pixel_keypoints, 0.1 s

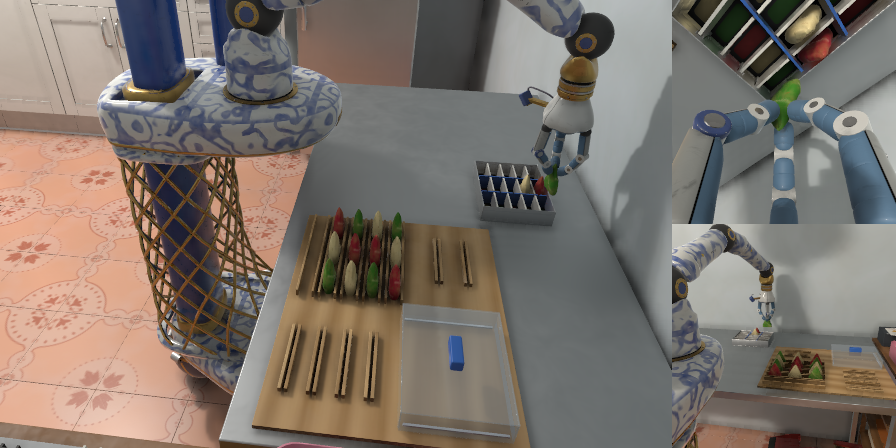R 428 -112 1019, 4 79 61, 98 -15 14, 9, tips 0 -13 147, 11 6 146, -11 6 146. Base. Camera 629, 2 -80 -60

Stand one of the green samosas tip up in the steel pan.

R730332503712417504721415502t500504498i496497498m502497498 B500500500
